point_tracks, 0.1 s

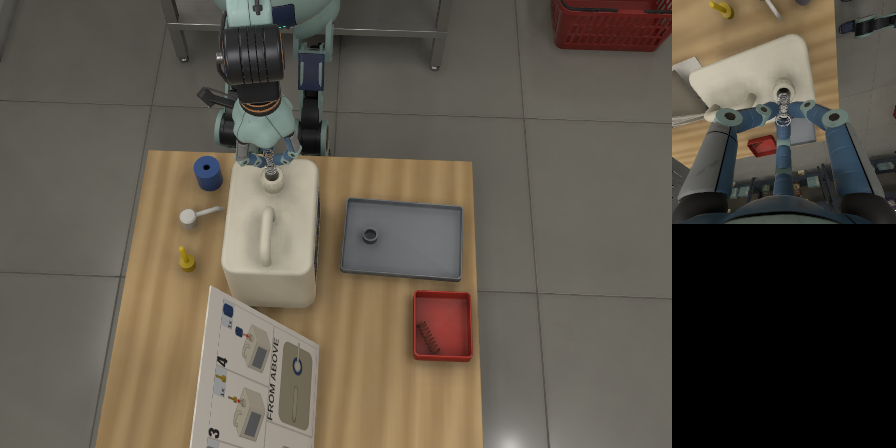R -107 -110 1236, 0 44 90, 77 -58 28, 13, tips 0 -15 146, 12 7 146, -13 7 146. Camera 1310, -1 -45 -89
0: (261.4, 111.0, 1.129)
1: (259.5, 159.7, 1.232)
2: (276.0, 148.2, 1.241)
3: (0.000, -0.015, 0.146)
4: (0.012, 0.007, 0.146)
5: (-0.013, 0.007, 0.146)

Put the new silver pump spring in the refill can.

0: (261.6, 111.1, 1.128)
1: (262.8, 157.6, 1.233)
2: (272.9, 150.5, 1.239)
3: (0.000, -0.008, 0.143)
4: (0.002, 0.002, 0.141)
5: (-0.005, 0.001, 0.141)
